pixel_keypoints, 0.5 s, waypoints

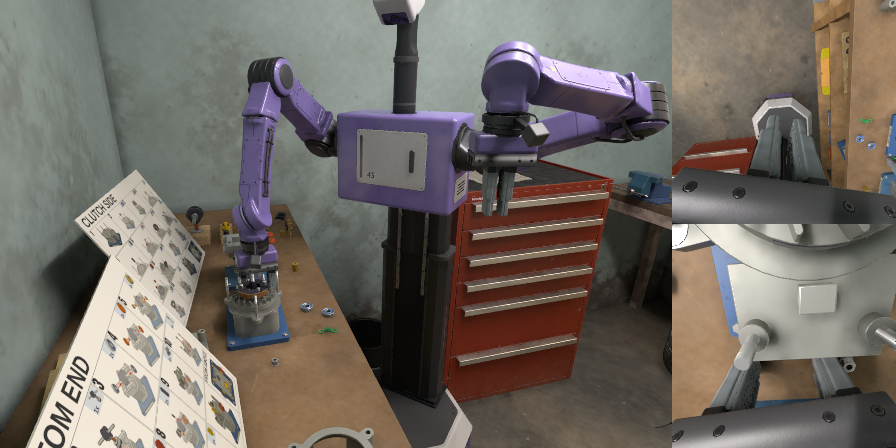R -191 178 1044, 1 94 34, -93 14 -35, 53. L 265 -28 699, 1 94 34, -100 -1 7, 13. Base. Camera 534, -1 -94 -34

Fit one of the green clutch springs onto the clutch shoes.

R419539500436601499410609501 L665365500646473500667473501 B500500500
